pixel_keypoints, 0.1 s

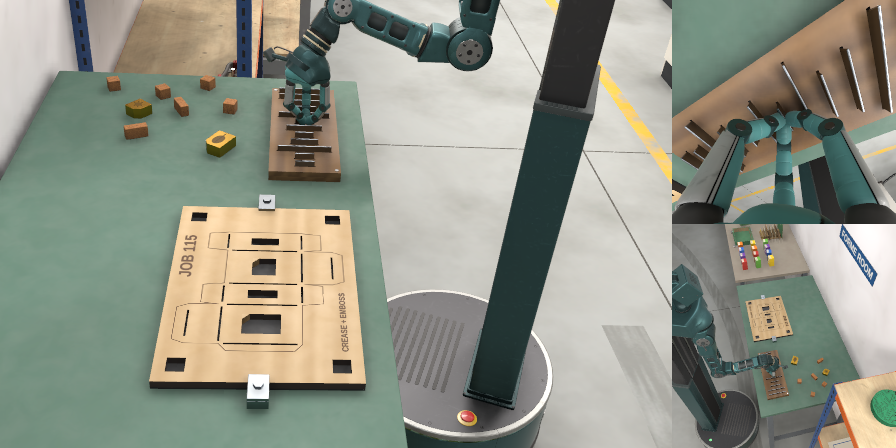R -63 -223 1681, -6 80 60, 84 -28 46, 0, tips 0 -6 152, 9 5 152, -6 3 151. Base. Camera 853, 6 -81 -59

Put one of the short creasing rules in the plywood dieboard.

R471260498457342493481333504t500528477i463479463m534480466
